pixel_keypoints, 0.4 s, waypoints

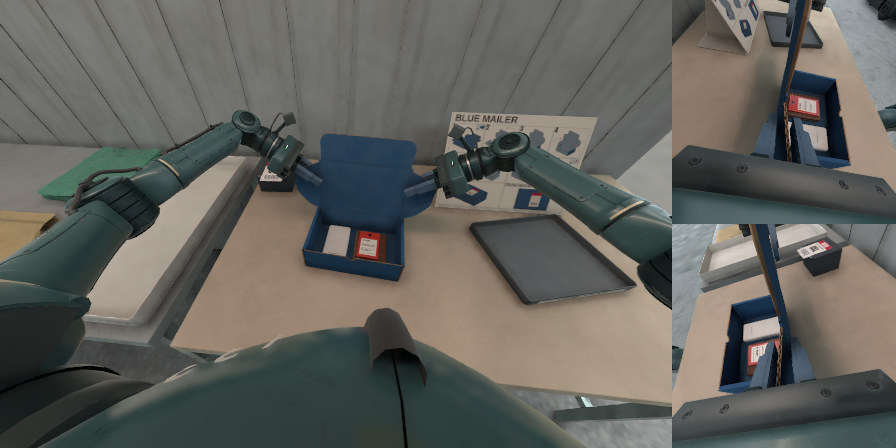R 186 -90 564, -81 27 52, 19 -72 67, 18. L -47 -123 594, 81 50 30, -21 73 -65, 18. Base. Head 11 47. Camera 538, 0 -68 -73

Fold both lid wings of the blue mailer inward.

R660423484603454496602447475 L412385513453428525455421504 B500500500 E499500
